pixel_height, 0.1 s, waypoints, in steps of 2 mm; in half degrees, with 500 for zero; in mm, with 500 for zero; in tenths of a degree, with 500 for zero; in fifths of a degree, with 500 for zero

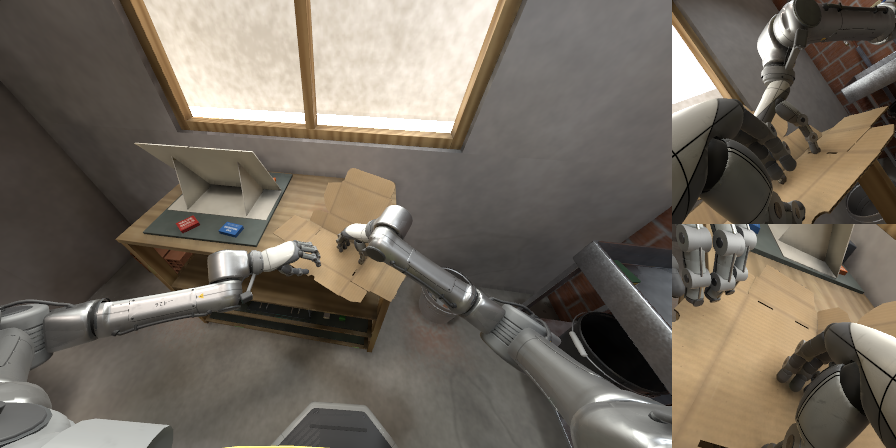R 51 598 458, -3 100 -3, -69 0 72, 62, tips 12 12 134, 25 90 135, 6 89 134, -11 91 131. L -76 568 389, 57 79 22, -72 61 -34, 30, tips 15 -28 134, 25 -73 135, 6 -74 135, -11 -75 131. Base. Head 3 45. Camera 1396, 0 70 71, 100 0 0

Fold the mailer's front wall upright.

R351255396499500500501t500500500i500500500m500501502r500500500 L305267411507511488499t500501500i500500500m500500499r500500500 B500500500 E498500
